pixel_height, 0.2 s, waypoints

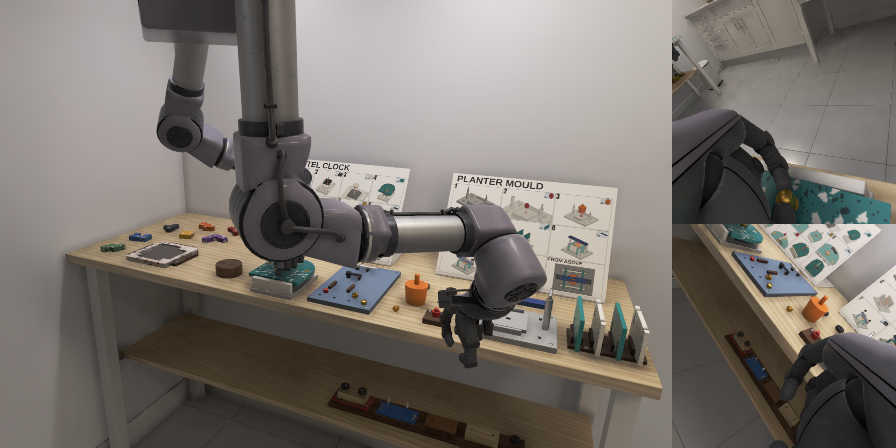R 211 426 692, -2 100 2, -6 -2 100, 20, tips 15 22 108, 23 71 110, 5 43 74, -11 40 66, -27 38 59. L -135 465 1114, -17 98 -4, -34 -2 94, 2, tips 15 -33 108, 22 -55 109, 5 -44 65, -12 -42 58, -28 -39 52. Base. Camera 511, 1 28 96, 100 -2 0

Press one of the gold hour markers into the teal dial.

R457354085500500500499t500500500i500500500m500500500r500500500l500500500 L276274043500500500498t501495498i500505497m500500499r500499499l500500500 B500500500
